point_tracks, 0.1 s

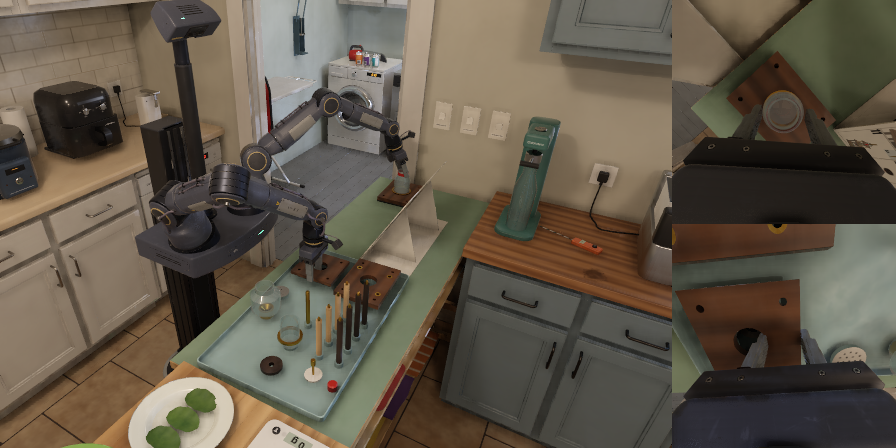R -71 161 1510, -2 86 51, -45 45 -77, 45. L 294 -229 2022, 34 75 57, 27 50 -82, 62. Base. Camera 1817, 2 -86 -51
0: (312.9, 241.5, 1.448)
1: (318.0, 266.9, 1.535)
2: (308.3, 277.7, 1.485)
10: (394.7, 147.6, 1.954)
11: (405.8, 174.5, 1.988)
12: (398.5, 166.9, 2.056)
base: (0.000, 0.000, 0.000)

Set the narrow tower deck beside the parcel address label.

0: (312.9, 237.3, 1.441)
1: (317.3, 263.8, 1.524)
2: (309.1, 272.9, 1.481)
10: (395.2, 144.4, 1.947)
11: (406.3, 171.5, 1.981)
12: (398.9, 163.9, 2.048)
